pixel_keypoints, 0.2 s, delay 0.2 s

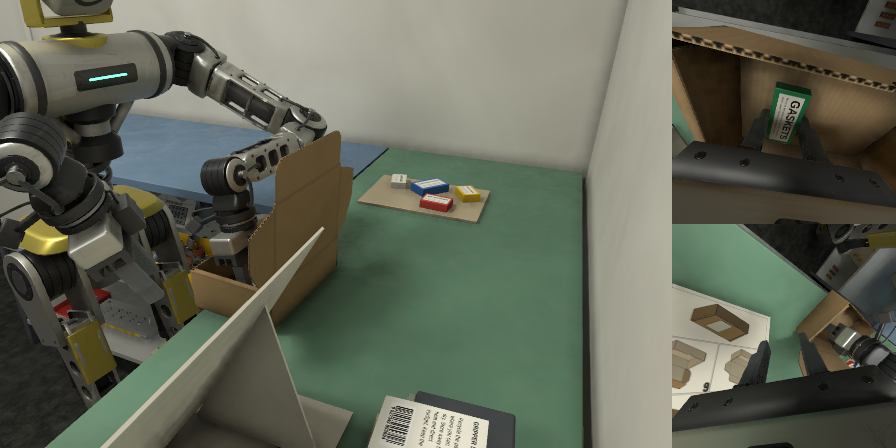R -233 69 626, 32 66 68, -39 -56 73, 40. L -136 115 883, 21 92 32, 46 -39 80, 39. Base. Camera 511, 0 -90 -44

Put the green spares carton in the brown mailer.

R251484500 L404502499433582504410611494 B500500500
